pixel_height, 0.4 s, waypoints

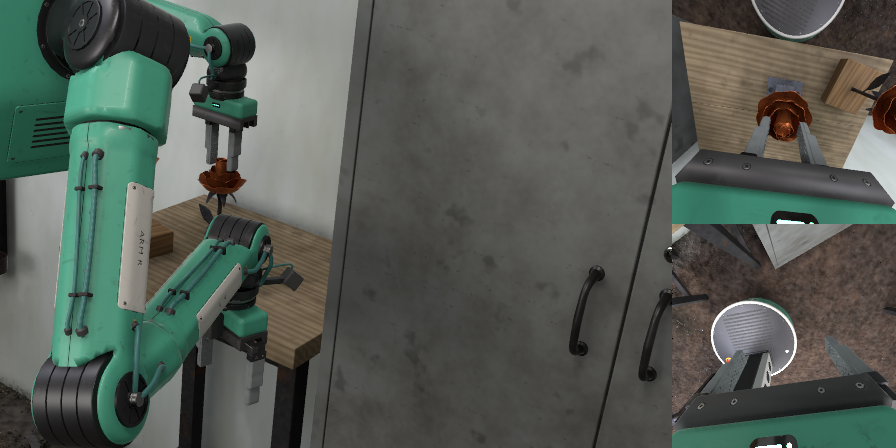R -79 766 1268, 0 100 0, 63 0 -77, 110. L -144 599 1723, 1 100 0, -81 1 58, 38. Camera 819, 4 38 93, 99 -10 0

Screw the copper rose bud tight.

R227375054500500500500 L222159221500423500500
